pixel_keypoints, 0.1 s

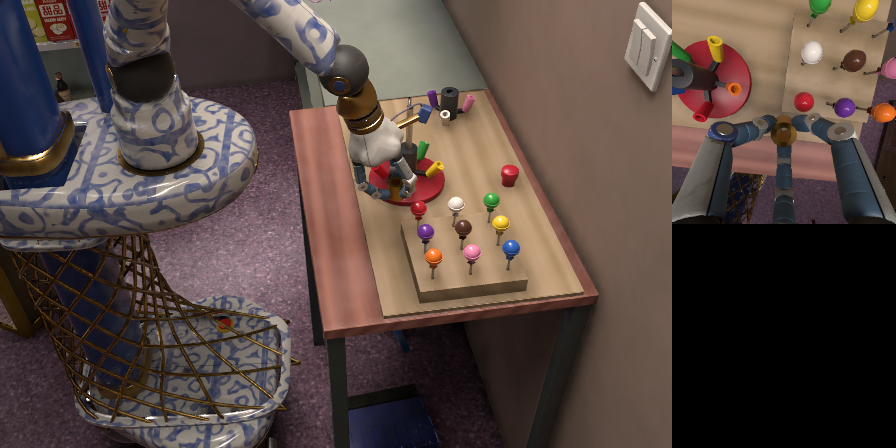R 100 -62 1216, 36 64 68, -23 77 -60, 21, tips 0 -18 146, 15 10 145, -16 9 146. Base. Camera 916, -4 -73 -69

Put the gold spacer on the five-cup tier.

R540323499563392498562408505t500514493i484489491m517490489 B500500500
